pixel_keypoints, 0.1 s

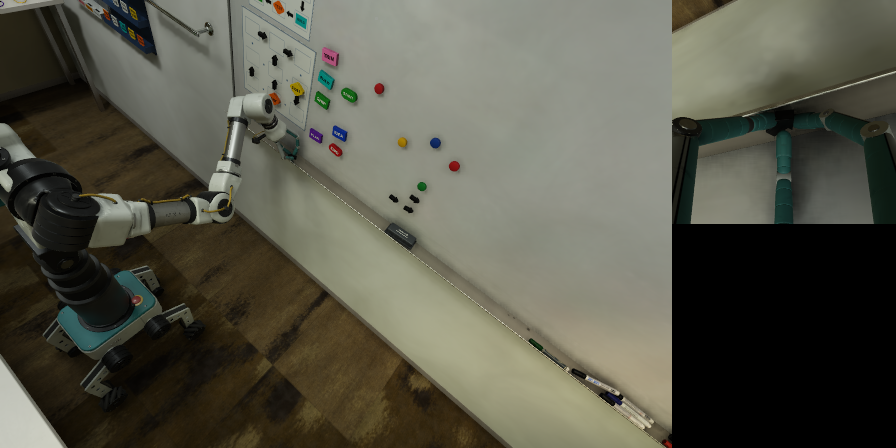R -179 -282 1364, 25 37 89, 3 -93 37, 13, tips 0 -14 199, 11 9 199, -8 5 197. Base. Camera 1819, 19 -58 -79

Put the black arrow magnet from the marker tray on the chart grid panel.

R444366493455396495456390492t500503499i498495499m499501501 B500500500
